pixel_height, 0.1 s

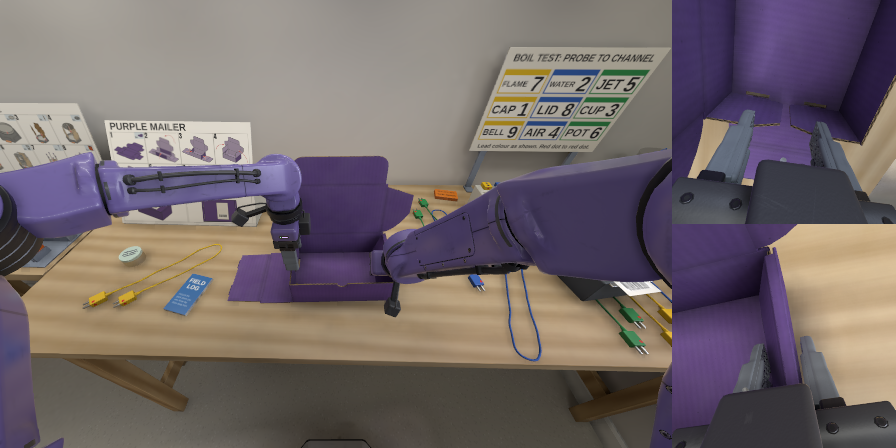R 118 489 372, -2 84 54, 100 2 1, 33. L -99 440 372, 0 100 1, 2 1 -100, 56. Base. Head 0 43. Camera 522, 0 68 73, 100 0 0

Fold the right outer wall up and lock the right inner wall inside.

R382266031500500499499 L293255072498500500501 B500500500
